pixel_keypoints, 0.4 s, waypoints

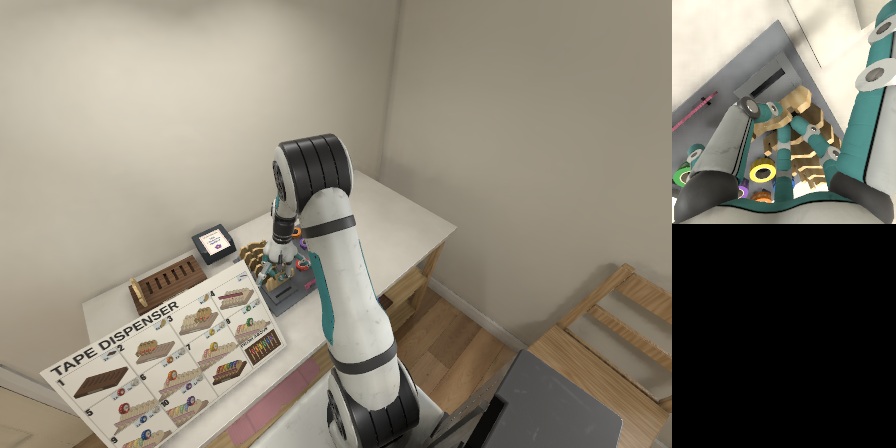R -195 170 914, -20 83 52, -67 -50 54, 17, tips 0 -16 147, 113 -37 129, 10 14 146, -9 13 147, -113 -36 129. Base. Camera 1599, 0 -74 -68

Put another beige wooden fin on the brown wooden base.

R445532500444576505439571495t500507500i500500500m495494501r504494500l501500500
